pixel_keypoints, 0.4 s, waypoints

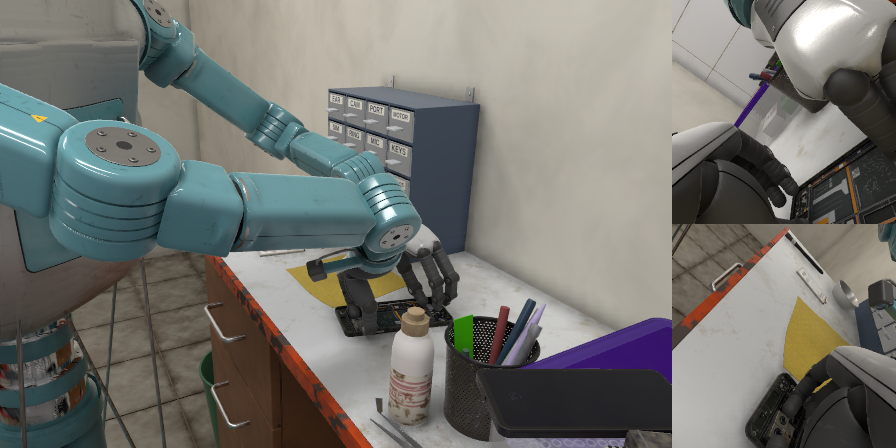R 35 144 746, 12 94 32, -25 -29 92, 11, tips 16 28 107, 18 64 108, 6 44 63. L 139 110 777, 31 94 15, -52 4 86, 22, tips 15 -28 124, 21 -65 125, 4 -65 125. Camera 398, 1 -94 -35

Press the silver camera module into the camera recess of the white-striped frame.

R514534501527660498520642504t500499500i500501500m500500500 L569498503582610505603614500t500504501i500500500m500500500
